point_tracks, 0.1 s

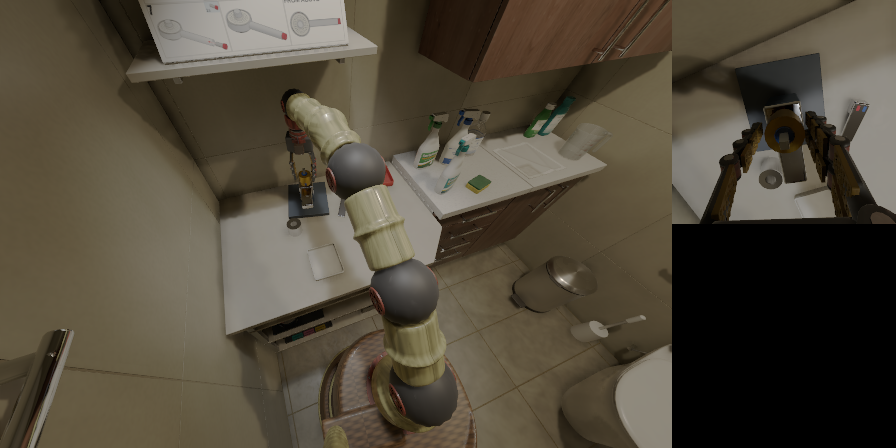R -128 -200 909, -1 61 79, 100 0 1, 59. Base. Camera 752, 0 -61 -79
0: (299.9, 147.8, 0.814)
1: (293.6, 173.7, 0.909)
2: (313.1, 173.7, 0.909)
base: (0.000, 0.000, 0.000)

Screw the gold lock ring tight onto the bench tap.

0: (300.0, 147.8, 0.814)
1: (295.7, 174.7, 0.905)
2: (311.2, 172.6, 0.913)
